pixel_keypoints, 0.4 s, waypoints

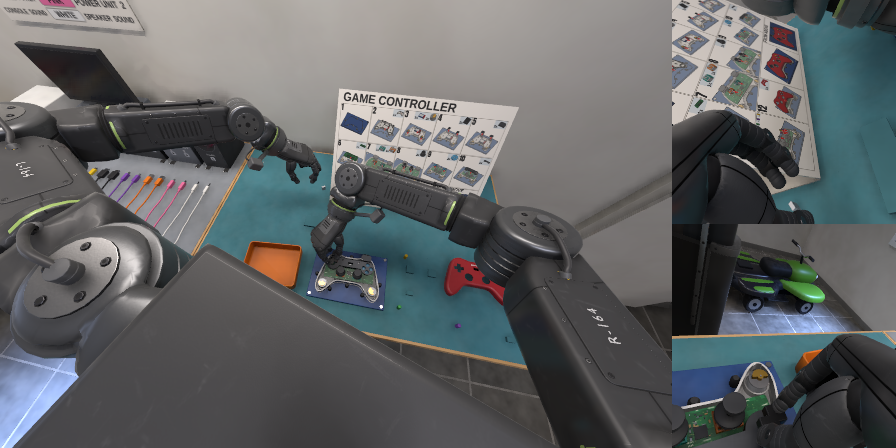R -9 85 544, 13 72 68, -84 45 -32, 4, tips 13 27 105, 13 49 106, 6 37 54, -8 35 48, -18 35 44. L -83 -118 591, 0 52 86, -98 17 -10, 25, tips 12 -20 105, 20 -58 105, 5 -58 105, -8 -34 55, -18 -33 50. Base. Head 29 59. Camera 566, 0 -52 -86

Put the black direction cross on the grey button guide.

R486499509497549506492554510t501509498i501490497m500500500r500499501l500500500 L461375500t500501500m500500500r500500499l500499499 B500500500
